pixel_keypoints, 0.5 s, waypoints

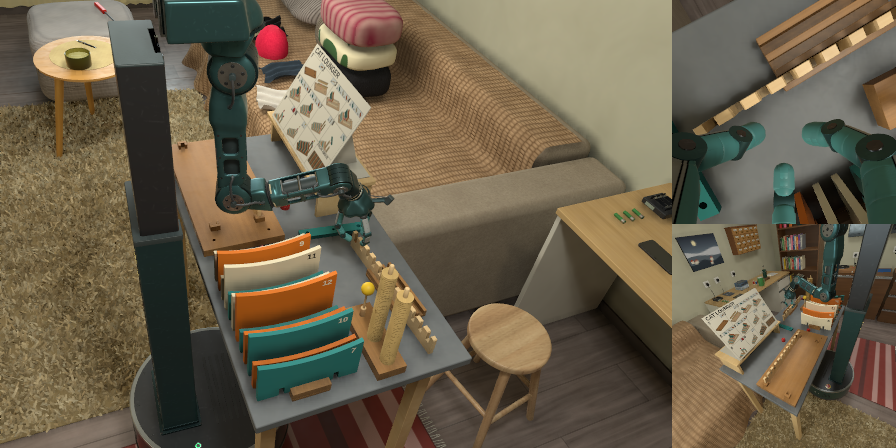R 63 35 1661, 8 81 58, -54 53 -66, 36, tips 0 -27 152, 23 13 152, -22 13 152. Base. Camera 2014, 11 -74 -66

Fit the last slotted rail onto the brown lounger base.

R555522485559574474545581484i500500500m500500500 B500500500
